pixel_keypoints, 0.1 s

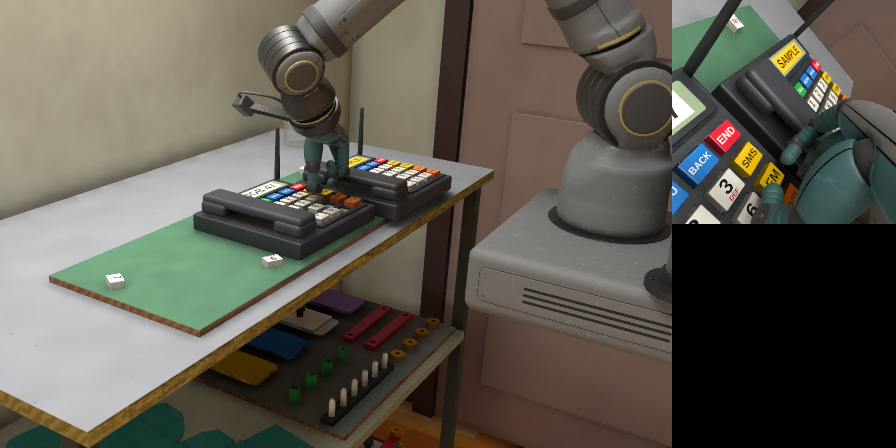R -13 -44 1060, -4 93 36, 53 -28 80, 10, tips 14 23 91, 15 55 92, 6 36 60. Base. Camera 1094, 4 -93 -36

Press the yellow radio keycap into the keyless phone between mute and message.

R493320500485455503494449497t500505500i500494500m500500502 B500500500
